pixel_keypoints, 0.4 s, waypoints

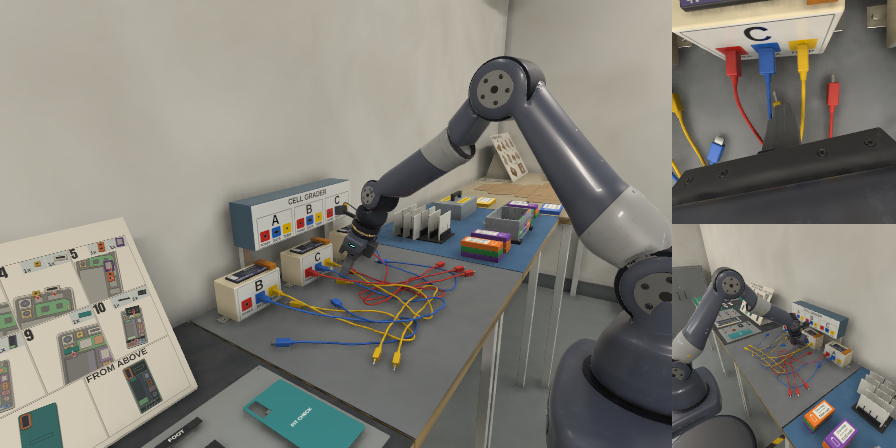R 21 123 942, -35 84 42, 41 -27 87, 0. Base. Camera 410, -4 -96 -28

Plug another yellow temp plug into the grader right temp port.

R524515496504577489509568504 B500500500
